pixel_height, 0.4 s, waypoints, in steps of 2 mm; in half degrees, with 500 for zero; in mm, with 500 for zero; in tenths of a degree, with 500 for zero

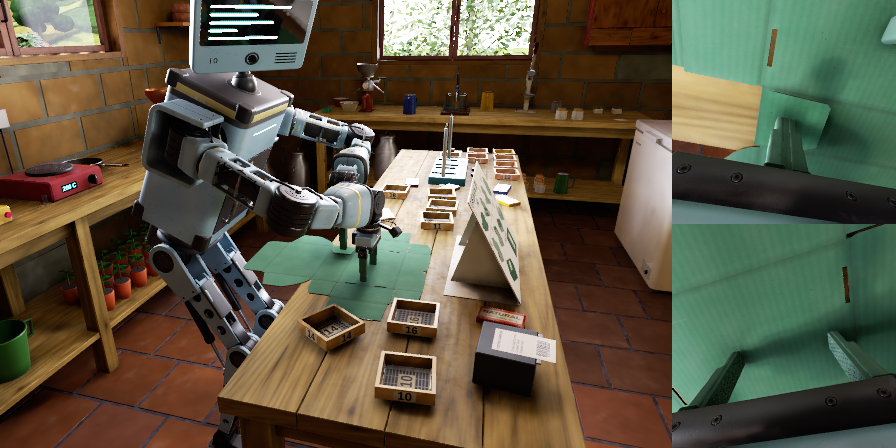R 84 631 1247, 0 100 0, -31 0 -95, 100. L 14 626 1403, 0 100 0, -30 0 -96, 0. Base. Camera 1406, -1 37 93, 100 2 0

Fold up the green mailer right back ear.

R365265385501500500500 L341241390500500500500 B500500500
